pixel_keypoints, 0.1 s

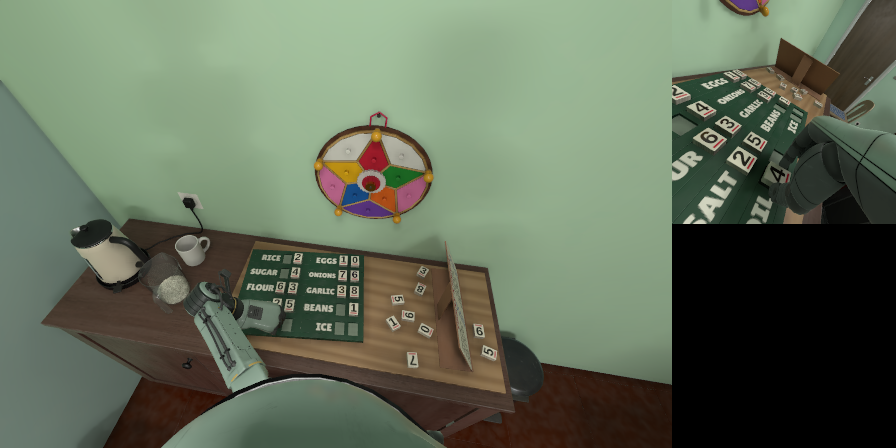R -202 304 942, 1 55 83, 100 5 -5, 13, tips 20 34 149, 21 78 150, 8 54 76, -13 52 67. Base. Head -16 49. Camera 968, 0 -66 -75

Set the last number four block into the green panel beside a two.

R428626505433644504439645505t501512497i502488497m500500500r500500500 B500500500
